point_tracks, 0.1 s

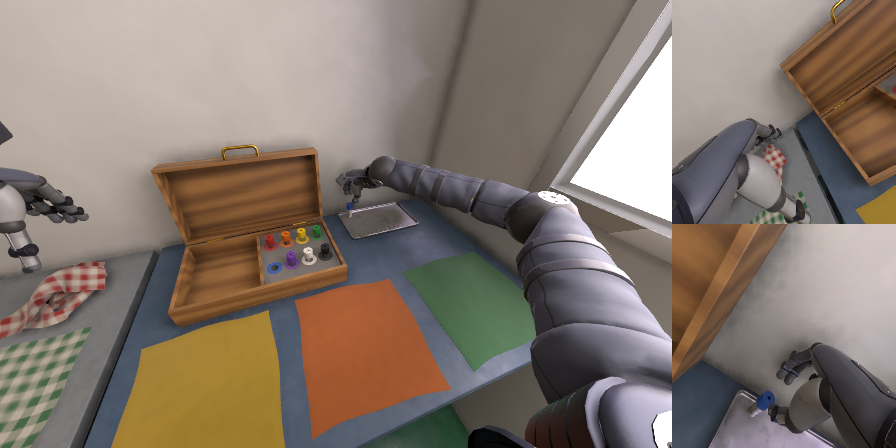R 51 -93 761, -10 59 80, -31 -78 54, 33, tips 15 23 124, 23 71 125, 7 71 126, -10 41 66, -21 39 60. L -423 18 339, 0 80 60, 34 57 -75, 96, tips 15 12 123, 21 -106 124, 4 -106 125, -13 -107 122, -28 -104 102. Base. Head -20 37. Camera 474, 0 -80 -61
0: (356.3, 167.8, 0.665)
1: (353.0, 201.4, 0.746)
2: (347.5, 190.2, 0.775)
3: (0.015, 0.023, 0.124)
4: (0.023, 0.071, 0.125)
5: (0.007, 0.071, 0.126)
6: (-0.010, 0.041, 0.066)
7: (-0.021, 0.039, 0.060)
10: (-21.1, 158.0, 0.266)
11: (29.0, 261.9, 0.295)
12: (75.2, 214.4, 0.382)
13: (0.015, 0.012, 0.123)
14: (0.021, -0.106, 0.124)
15: (0.004, -0.106, 0.125)
16: (-0.013, -0.107, 0.122)
17: (-0.028, -0.104, 0.102)
base: (0.000, 0.000, 0.000)
head: (-0.350, 0.650)

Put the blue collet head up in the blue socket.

0: (355.8, 169.0, 0.667)
1: (352.5, 202.4, 0.749)
2: (347.0, 191.1, 0.777)
4: (0.023, 0.072, 0.126)
5: (0.007, 0.070, 0.125)
7: (-0.021, 0.039, 0.059)
10: (-22.0, 157.5, 0.266)
11: (28.4, 261.6, 0.295)
12: (74.8, 214.1, 0.382)
